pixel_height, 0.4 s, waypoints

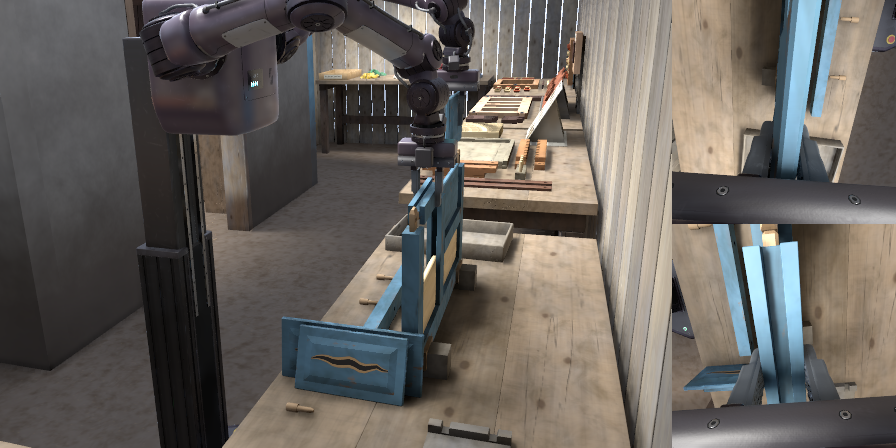R 175 351 1264, 1 100 3, 95 0 -32, 32. L 284 244 1600, 0 100 0, -95 0 31, 18. Base. Camera 692, -1 30 95, 100 3 0

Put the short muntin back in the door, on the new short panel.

R426202335500500500468 L453119448500500500482 B500500500
